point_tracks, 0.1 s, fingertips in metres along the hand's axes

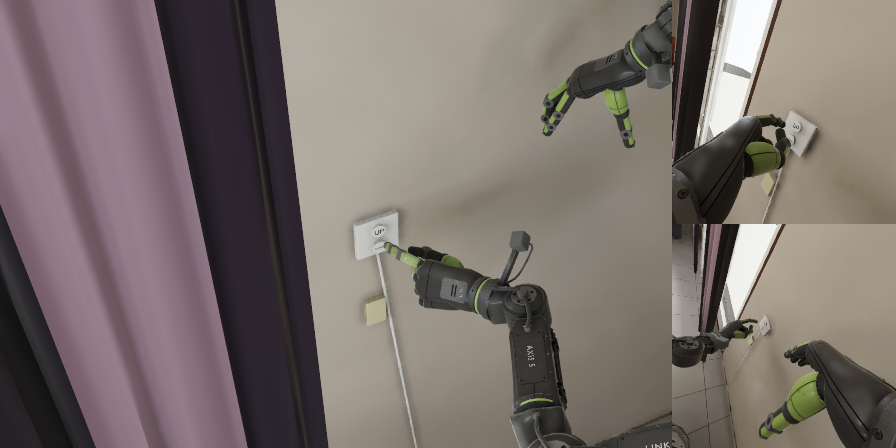R 372 -133 1414, 6 74 67, -93 -21 32, 96, tips 15 -12 123, 21 106 124, 4 106 125, -13 107 122, -28 104 102. L 148 57 1587, -19 -27 95, 98 6 21, 0, tips 33 -78 94, 32 -113 120, 5 -41 64, -10 -37 58, -22 -37 54. Camera 2146, -6 -74 -67
0: (597.1, 62.8, 1.335)
1: (627.7, 139.4, 1.396)
2: (548.2, 125.6, 1.433)
3 thumb: (0.015, -0.012, 0.123)
4 index: (0.021, 0.106, 0.124)
5 middle: (0.004, 0.106, 0.125)
6 ring: (-0.013, 0.107, 0.122)
7 little: (-0.028, 0.104, 0.102)
10: (446.1, 280.8, 1.474)
11: (430.3, 257.6, 1.589)
12: (418.7, 257.0, 1.585)
13 thumb: (0.033, -0.078, 0.094)
14 index: (0.032, -0.113, 0.120)
15 middle: (0.005, -0.041, 0.064)
16 ring: (-0.010, -0.037, 0.058)
17 little: (-0.022, -0.037, 0.054)

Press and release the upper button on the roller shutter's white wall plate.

0: (598.9, 63.5, 1.332)
1: (629.4, 140.2, 1.393)
2: (549.7, 126.2, 1.430)
10: (460.6, 302.3, 1.439)
11: (443.8, 277.0, 1.554)
12: (432.0, 276.3, 1.550)
13 thumb: (0.033, -0.078, 0.095)
14 index: (0.029, -0.110, 0.121)
16 ring: (-0.010, -0.038, 0.058)
